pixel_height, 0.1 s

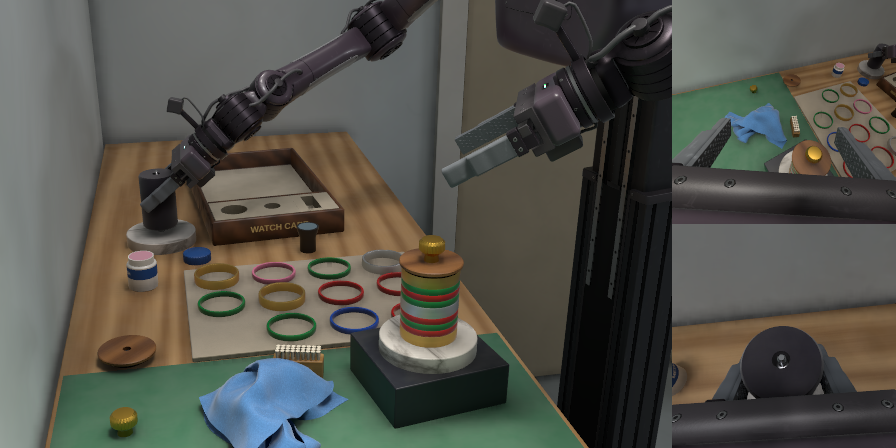R -322 502 1378, -75 65 -13, -17 0 99, 59. L 133 264 848, -82 54 19, 24 1 97, 110. Base. Camera 587, 0 37 93, 100 0 0

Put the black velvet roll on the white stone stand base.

R149203072500500500522 L462155323500500500500 B500500500
